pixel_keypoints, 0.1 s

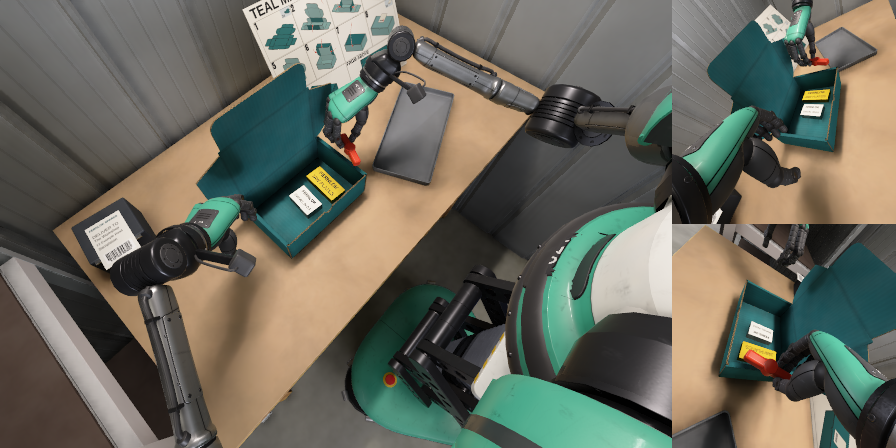R 22 -190 738, -4 46 88, -91 35 -23, 13, tips 15 31 125, 21 60 126, 3 60 126, -13 53 122, -28 55 109. L -165 21 592, 13 35 93, -11 94 -33, 60, tips 15 -10 124, 21 -84 125, 4 -84 125, -12 -85 122, -27 -87 109. Base. Camera 1504, -1 -43 -90

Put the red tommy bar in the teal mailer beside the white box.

R493331471495391474488395477t500508498i500495499m500497499r500500500l500500500 L377477500404549498413483501t500500500i500500500m500500500r500499500l500500500 B500500500
